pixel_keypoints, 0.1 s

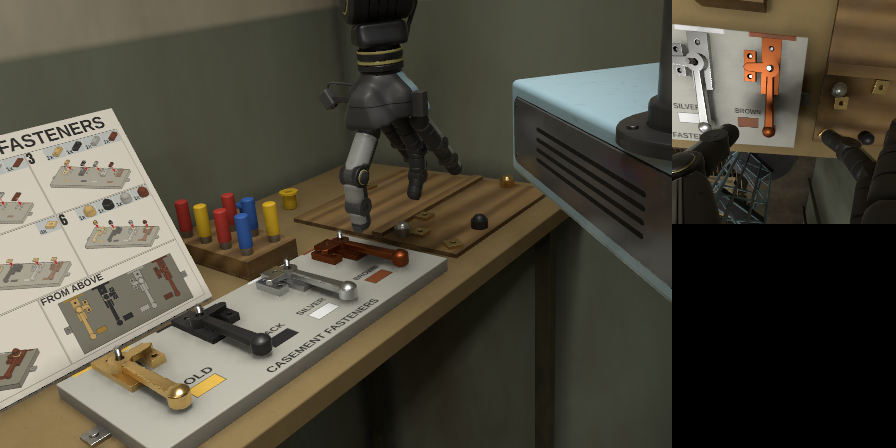R 76 -36 900, 10 92 37, 63 -34 69, 104, tips 0 -69 176, 30 124 158, 0 58 178, -30 125 157. Base. Camera 401, -11 -93 -35

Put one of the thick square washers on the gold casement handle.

R550330511534473518576438503t500509500i500501499m500489500r500500500 B500500500
